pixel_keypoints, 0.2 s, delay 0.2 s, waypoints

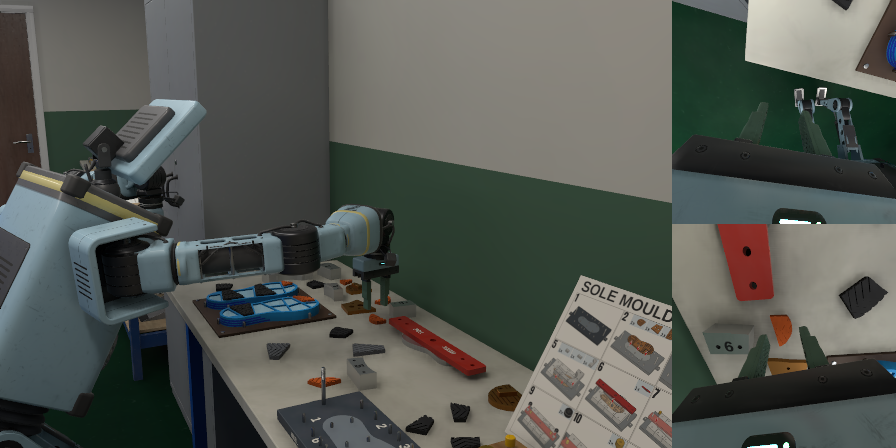R 100 198 1636, 1 98 20, -83 12 -54, 42. L -524 71 1874, 1 98 21, 42 18 -89, 44. Base. Camera 584, -1 -98 -21

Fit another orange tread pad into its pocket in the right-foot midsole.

R539548500 L316474500321539500317532500 B499500500
